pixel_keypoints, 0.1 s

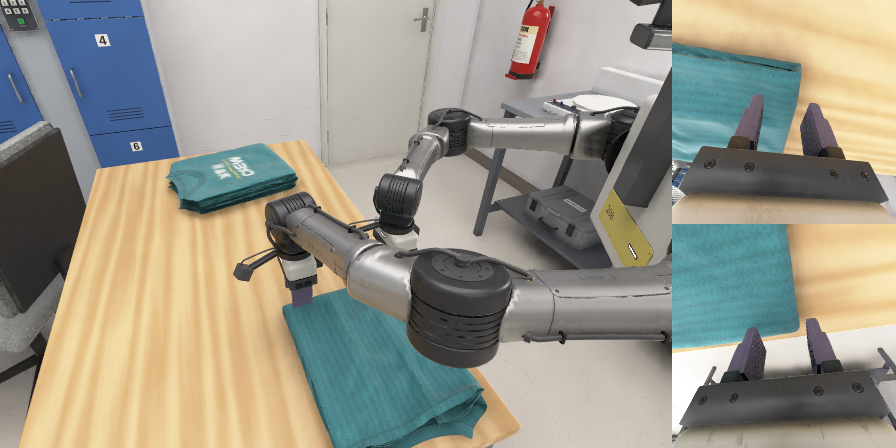R 120 86 825, 0 81 58, -36 -54 76, 48. L -74 129 752, 0 81 58, -35 -54 76, 44. Base. Camera 622, 0 -81 -58

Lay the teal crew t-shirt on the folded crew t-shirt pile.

R559490500 L456523519455578517464610518 B500500500
